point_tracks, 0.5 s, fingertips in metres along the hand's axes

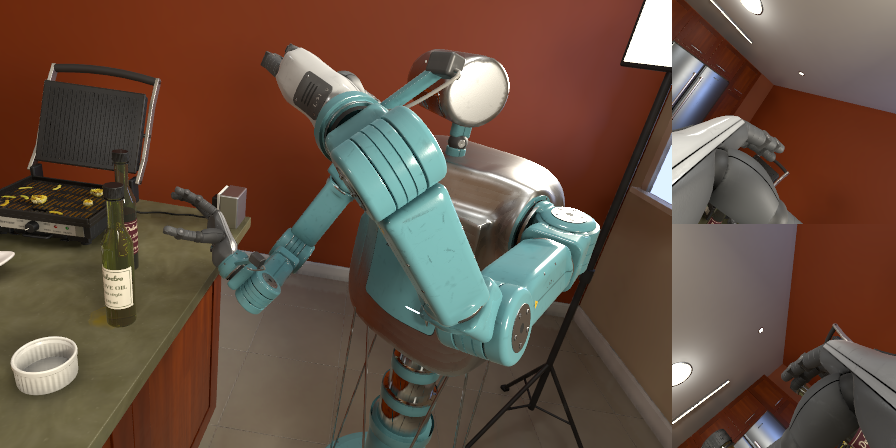R -307 -24 843, -79 -38 -48, -8 -71 70, 88, tips 15 -5 124, 21 98 126, 4 98 125. L -6 -168 517, 20 -30 93, 86 50 -2, 96, tips 15 12 123, 21 -106 124, 4 -106 125. Camera 580, 14 -91 -39
0: (231.3, 233.9, 0.900)
1: (169.5, 230.7, 0.805)
2: (179.4, 192.1, 0.881)
3 thumb: (0.015, -0.005, 0.124)
4 index: (0.021, 0.098, 0.126)
5 middle: (0.004, 0.098, 0.125)
10: (303.3, 78.9, 0.405)
11: (373.0, 104.4, 0.516)
12: (287.6, 55.5, 0.518)
13 thumb: (0.015, 0.012, 0.123)
14 index: (0.021, -0.106, 0.124)
15 middle: (0.004, -0.106, 0.125)

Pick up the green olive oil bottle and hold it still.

0: (219.5, 250.7, 0.922)
1: (162.4, 268.5, 0.821)
2: (154.8, 239.4, 0.903)
4 index: (0.021, 0.098, 0.125)
5 middle: (0.004, 0.099, 0.125)
10: (303.3, 79.0, 0.405)
11: (373.0, 104.5, 0.516)
12: (287.6, 55.6, 0.518)
